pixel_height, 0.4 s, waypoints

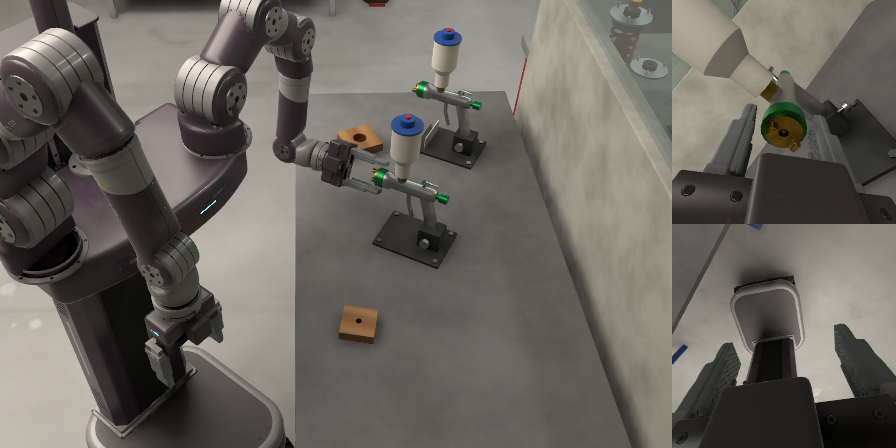R -217 935 644, 0 100 0, -62 0 -78, 94. L 103 1028 1173, 89 0 -47, -24 85 -46, 52. Base. Camera 1179, 1 71 71, 100 -1 0

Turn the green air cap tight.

R190353244 L378175151414500546500 B500500500
